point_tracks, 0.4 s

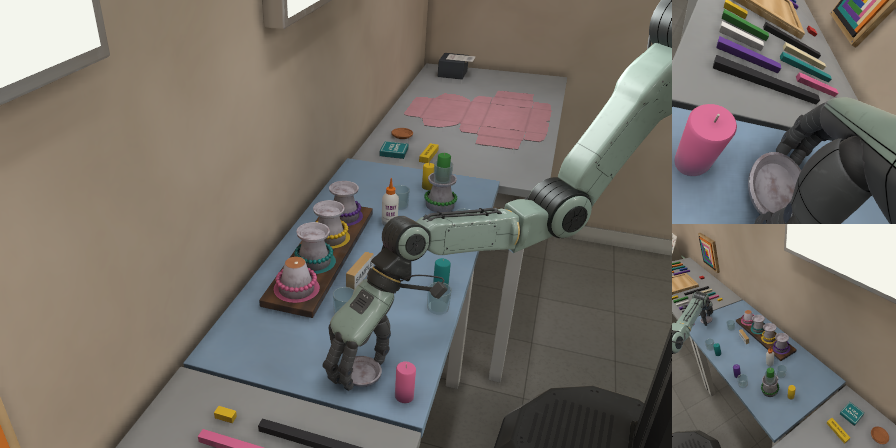R 48 272 1201, 1 85 52, -76 35 -54, 69, tips 20 11 149, 31 99 150, 8 100 150, -13 49 75. Base. Camera 1699, -1 -85 -52
0: (361.2, 317.7, 1.138)
1: (377.7, 356.0, 1.225)
2: (342.8, 378.1, 1.177)
3: (0.020, 0.011, 0.149)
4: (0.031, 0.099, 0.150)
5: (0.008, 0.100, 0.150)
6: (-0.013, 0.049, 0.075)
base: (0.000, 0.000, 0.000)

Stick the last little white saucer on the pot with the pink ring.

0: (358.2, 294.8, 1.124)
1: (372.2, 336.9, 1.207)
2: (342.8, 354.8, 1.167)
3: (0.021, 0.021, 0.149)
4: (0.030, 0.093, 0.150)
5: (0.008, 0.094, 0.149)
6: (-0.013, 0.050, 0.071)
